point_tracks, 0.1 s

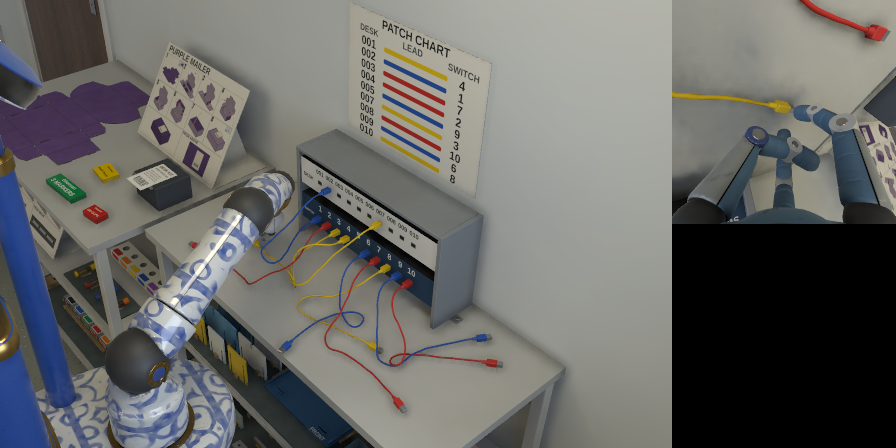R -200 27 2073, -27 45 85, -48 -83 28, 31, tips 0 28 103, 19 11 147, -18 11 147. Base. Camera 1291, 0 -80 -59
0: (266.0, 212.1, 1.971)
1: (261.0, 242.1, 2.066)
2: (252.0, 225.4, 2.080)
3: (0.000, 0.028, 0.103)
4: (0.019, 0.011, 0.147)
5: (-0.018, 0.011, 0.147)
base: (0.000, 0.000, 0.000)

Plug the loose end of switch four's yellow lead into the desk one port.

0: (266.3, 218.1, 1.978)
1: (261.1, 247.9, 2.073)
2: (251.7, 231.3, 2.087)
4: (0.018, 0.011, 0.146)
